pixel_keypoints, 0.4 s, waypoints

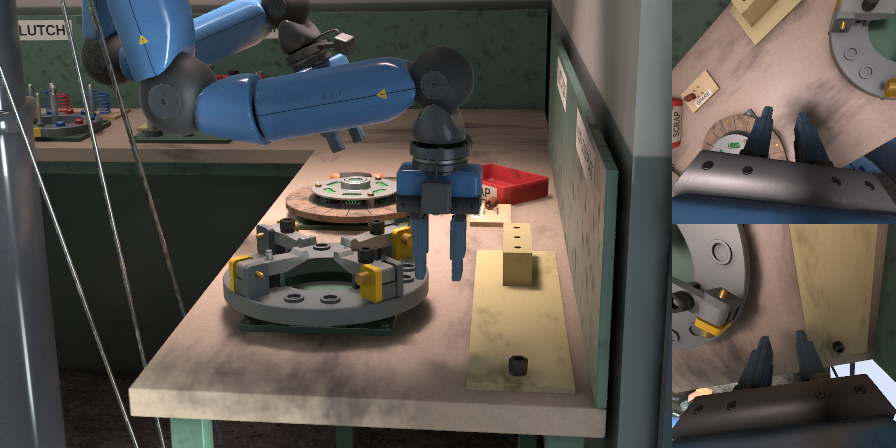R 122 52 1276, 2 96 28, 98 4 -19, 32. L 17 -131 1661, 42 90 11, -80 42 -43, 30. Base. Camera 511, -2 -96 -28

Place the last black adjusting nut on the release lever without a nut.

R660482457638637449679629467 L477266500 B500500500
